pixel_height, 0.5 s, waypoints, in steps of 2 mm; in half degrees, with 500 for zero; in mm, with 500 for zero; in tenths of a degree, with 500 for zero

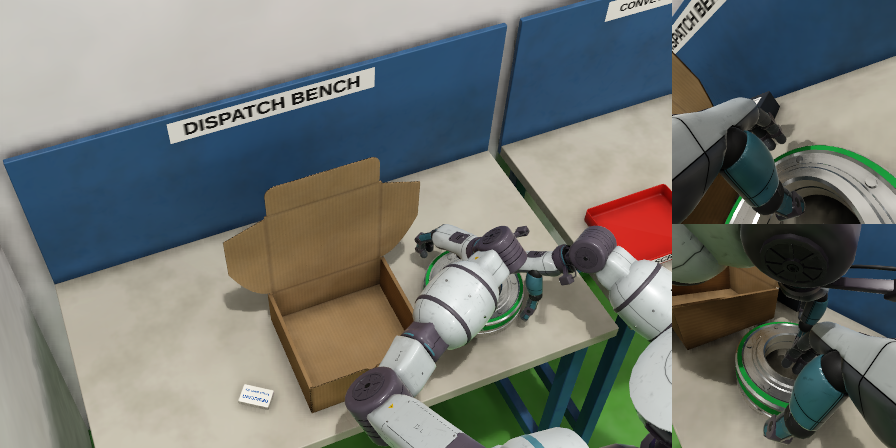R 367 1688 1211, -25 94 -23, -76 -5 65, 82, tips 22 7 154, 30 109 155, 6 109 154. L 234 1687 1328, -11 98 16, 75 19 -64, 82, tips 22 -7 154, 30 -110 155, 6 -109 154. Base. Camera 2610, -1 76 65, 100 2 0

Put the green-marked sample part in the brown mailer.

R504307447501500500501t500500500i500501500m500500500 L443268447500500500501t500501500i500500500m500500500 B500500500
